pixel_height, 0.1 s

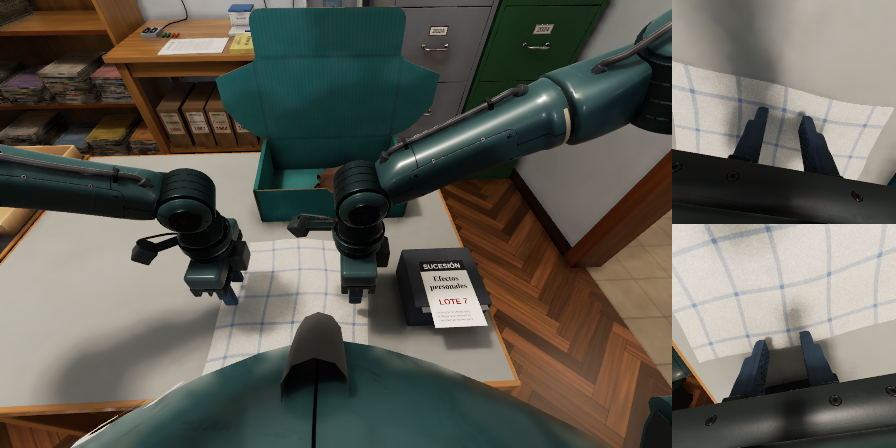R 32 442 250, 2 100 -1, 0 1 100, 34. L -177 454 252, 0 100 0, -1 0 100, 34. Base. Head -3 49. Camera 490, 0 75 66, 100 0 0

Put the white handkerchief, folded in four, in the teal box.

R353288038500500500500 L232287037 B500500500
